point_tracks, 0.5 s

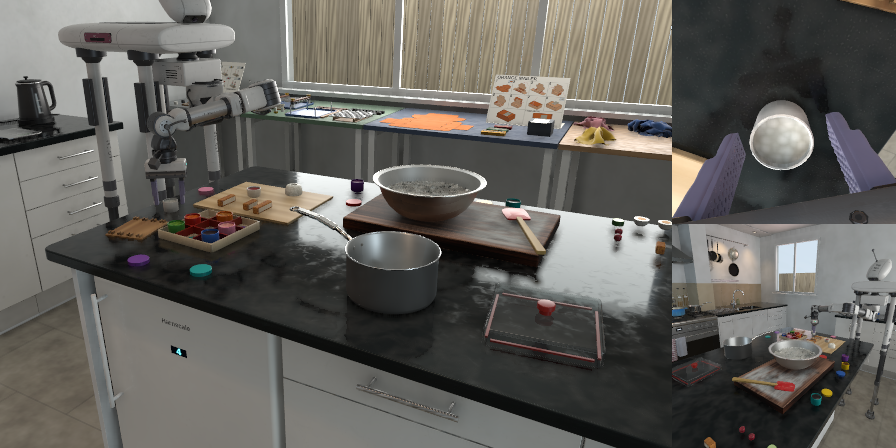R -491 -70 1652, 0 94 35, -99 5 -15, 62. Base. Camera 557, 0 -93 -36
0: (164.4, 159.5, 1.610)
1: (183.0, 198.5, 1.658)
2: (154.2, 199.8, 1.646)
base: (0.000, 0.000, 0.000)

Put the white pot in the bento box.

0: (164.0, 155.7, 1.606)
1: (178.3, 195.1, 1.653)
2: (158.2, 196.0, 1.644)
